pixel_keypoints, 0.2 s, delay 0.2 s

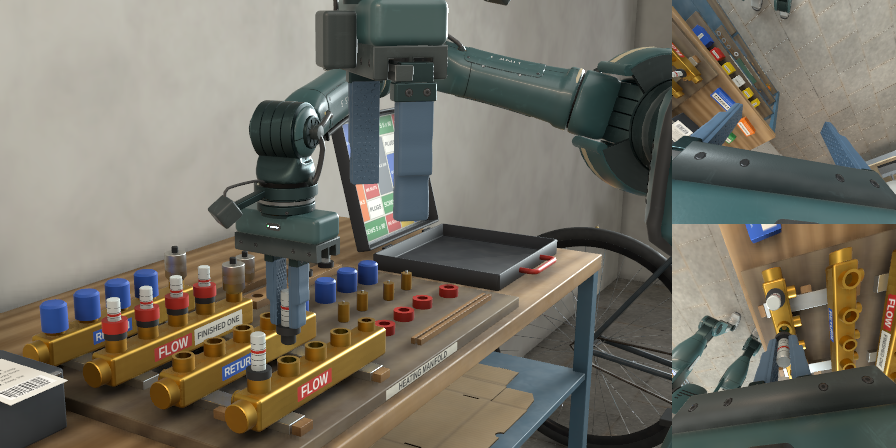R -54 102 1030, 0 97 24, -84 -13 53, 15. L 33 -28 617, 0 97 24, 20 23 -95, 110. Base. Camera 480, 0 -97 -24

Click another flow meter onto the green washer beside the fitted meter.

R450482500462641501440634499 L550164500 B500500500
